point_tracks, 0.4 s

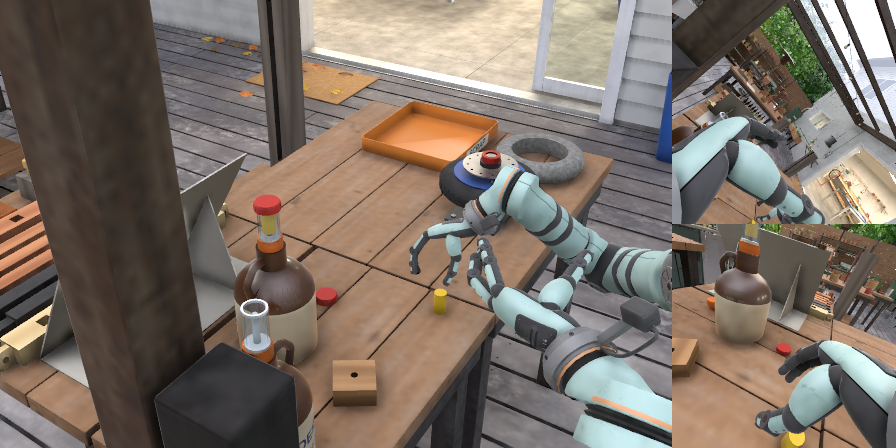R 167 87 1300, -24 96 16, -82 -29 49, 48, tips 13 9 104, 17 70 105, 4 70 106. L 196 30 740, 30 -65 70, 94 8 -33, 81, tips 13 10 103, 18 -89 104, 3 -89 105. Base. Camera 898, -2 -84 -54
0: (448.5, 206.8, 1.280)
1: (447.9, 279.1, 1.283)
2: (413.3, 266.5, 1.316)
3: (0.013, 0.009, 0.104)
4: (0.017, 0.070, 0.105)
5: (0.004, 0.070, 0.106)
10: (515.7, 345.3, 0.656)
11: (584.9, 257.5, 0.723)
12: (480.9, 248.3, 0.756)
13: (0.013, 0.010, 0.103)
14: (0.018, -0.089, 0.104)
15: (0.003, -0.089, 0.105)
base: (0.000, 0.000, 0.000)

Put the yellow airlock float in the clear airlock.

0: (463.6, 215.6, 1.331)
1: (462.2, 285.0, 1.335)
2: (429.2, 272.4, 1.370)
4: (0.017, 0.071, 0.105)
10: (516.1, 345.4, 0.656)
11: (585.2, 257.6, 0.723)
12: (481.2, 248.3, 0.756)
